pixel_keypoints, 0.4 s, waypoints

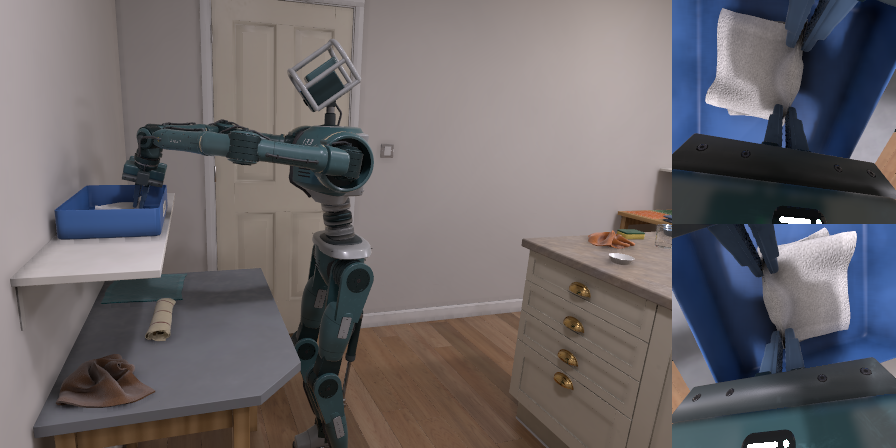R -621 -85 1464, -21 98 -4, -91 -21 -35, 6. L -592 -61 1381, -31 89 34, 92 19 35, 6. Base. Camera 1426, 4 -97 -24

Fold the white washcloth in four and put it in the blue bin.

R314404500315461504297455497 L310413500310470501297467499 B500500500
